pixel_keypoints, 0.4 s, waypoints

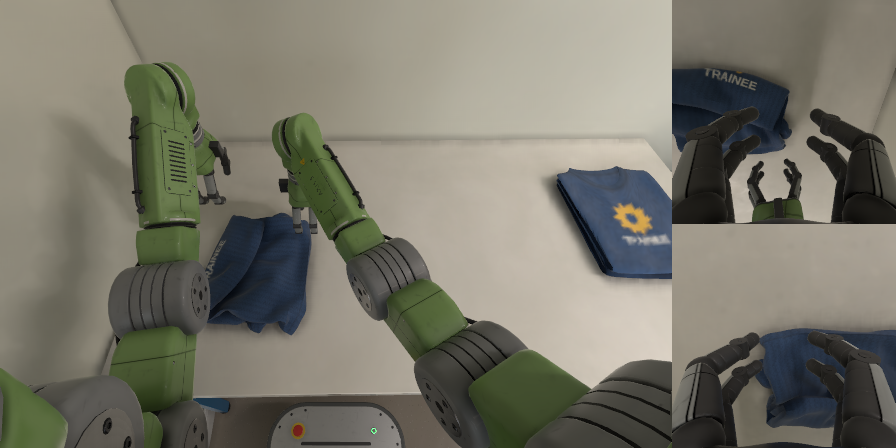R -70 -17 809, 0 57 82, 1 82 -57, 53, tips 19 -35 147, 18 35 147, -18 34 147, -18 -35 147. L -265 -88 714, 0 44 90, 0 -90 44, 57, tips 18 36 146, 18 -36 147, -18 -36 147, -18 36 147. Base. Head 0 56. Camera 742, 0 -56 -83

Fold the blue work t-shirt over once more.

R462465568467491556465523564t500500500i500499500m500500500r500500500 L355385503379415505373462501t500500500i500500500m500500500r500500500 B500500500 E499500
